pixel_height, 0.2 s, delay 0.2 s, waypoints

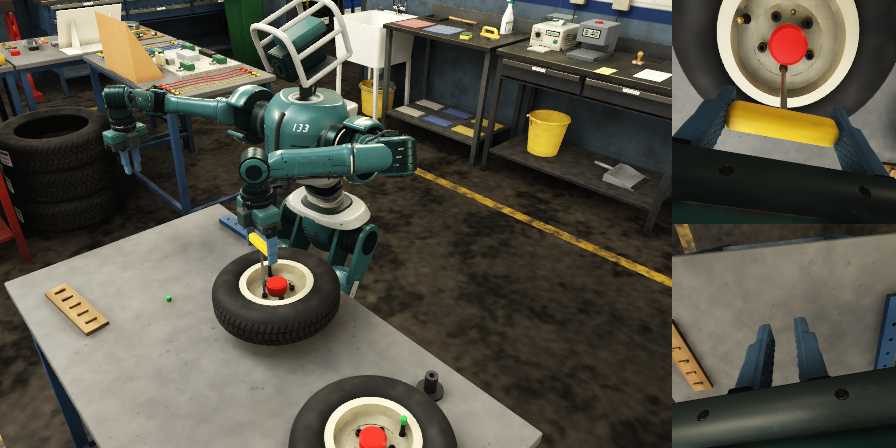R -577 680 1394, 0 100 -1, 65 0 76, 20. L -163 691 1005, 1 100 0, 60 0 -80, 84. Base. Camera 922, 0 53 85, 100 -1 0

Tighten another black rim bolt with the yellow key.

R132167243 L261248231500442500491 B500500500
